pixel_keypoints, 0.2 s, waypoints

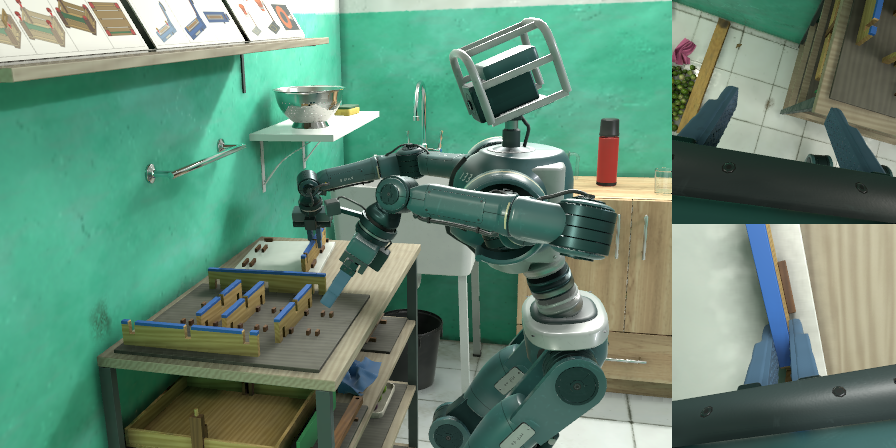R -60 57 2241, 9 83 56, 99 0 -16, 12. L -3 115 1324, -51 79 33, 20 -27 94, 84. Base. Camera 681, -3 -97 -26

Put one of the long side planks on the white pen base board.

R475477500471527501487527500 L533516500 B500500500
